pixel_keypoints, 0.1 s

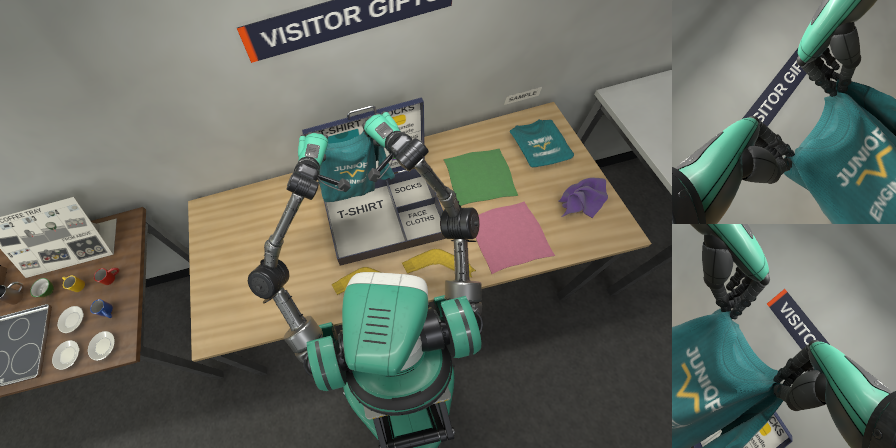R 105 -261 1123, -1 -11 99, -64 -77 -9, 0, tips 15 38 124, 22 52 126, 3 53 126, -12 47 122, -27 48 109. L -43 -219 1125, 3 -14 99, -18 97 14, 0, tips 14 -43 124, 23 -54 127, 4 -46 124, -12 -47 122, -28 -49 110. Base. Camera 2270, -16 -46 -87

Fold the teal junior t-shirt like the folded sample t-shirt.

R539357500t504532485i497480491m501489494r500501500l500501500 L481383500t506471485i496523490m501506497r500500500l500500500 B500500500
